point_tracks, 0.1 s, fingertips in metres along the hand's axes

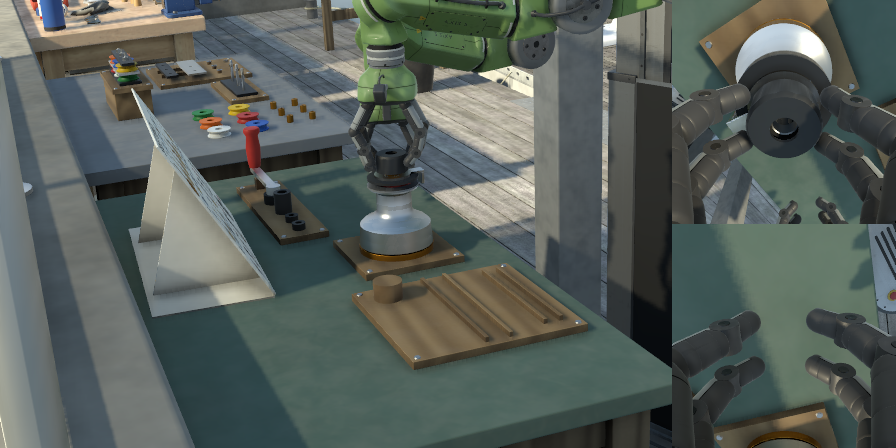R 98 -105 2046, 7 94 34, 100 -7 -1, 30, tips 18 -23 146, 18 23 146, -18 23 146, -18 -22 146. L 89 -111 1787, 7 94 34, -98 -1 22, 46, tips 19 31 146, 18 -30 146, -18 -30 147, -18 30 147. Base. Camera 686, -7 -94 -34
0: (384.2, 103.3, 2.005)
1: (374.5, 167.4, 2.047)
2: (401.2, 165.4, 2.046)
3 thumb: (0.018, -0.023, 0.146)
4 index: (0.018, 0.023, 0.146)
5 middle: (-0.018, 0.023, 0.146)
6 ring: (-0.018, -0.022, 0.146)
10: (386.2, 81.8, 1.746)
11: (370.4, 154.8, 1.794)
12: (410.4, 154.5, 1.780)
13 thumb: (0.019, 0.031, 0.146)
14 index: (0.018, -0.030, 0.146)
15 middle: (-0.018, -0.030, 0.147)
16 ring: (-0.018, 0.030, 0.147)
base: (0.000, 0.000, 0.000)

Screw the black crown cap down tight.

0: (384.3, 103.2, 2.005)
1: (374.6, 167.3, 2.047)
2: (401.3, 165.4, 2.046)
4 index: (0.018, 0.023, 0.147)
6 ring: (-0.018, -0.023, 0.146)
10: (385.9, 82.2, 1.747)
11: (370.7, 157.9, 1.781)
12: (409.4, 152.1, 1.795)
16 ring: (-0.018, 0.031, 0.147)
